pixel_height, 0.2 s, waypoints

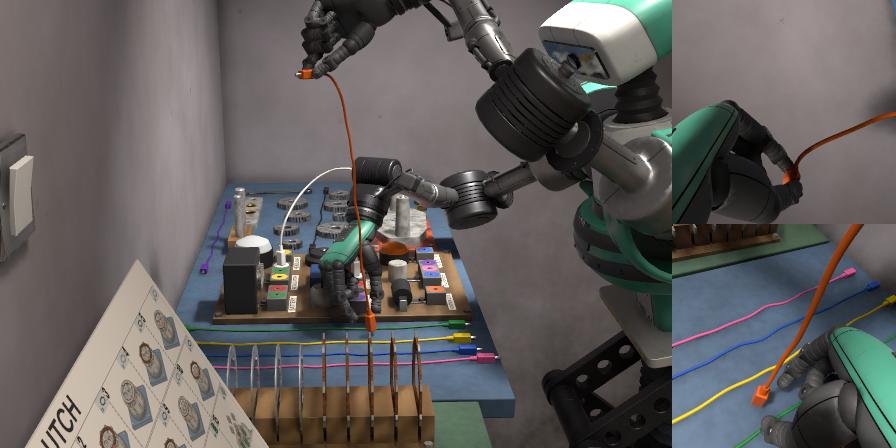R 33 559 1381, 26 93 -24, -81 7 -58, 16, tips 15 25 124, 15 68 125, 6 44 74, -10 40 66, -21 39 59. L -33 184 1321, -59 64 -49, 65 0 -76, 0, tips 15 -36 124, 16 -59 125, 7 -44 66, -10 -42 59, -22 -41 53. Base. Camera 591, 0 29 96, 100 2 0

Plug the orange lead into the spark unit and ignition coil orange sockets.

R364313028490494495499t500500500i500500500m500500500r500500500l500500500 L313068407500500500499t501493498i501505499m500500500r500500500l500500500 B500500500
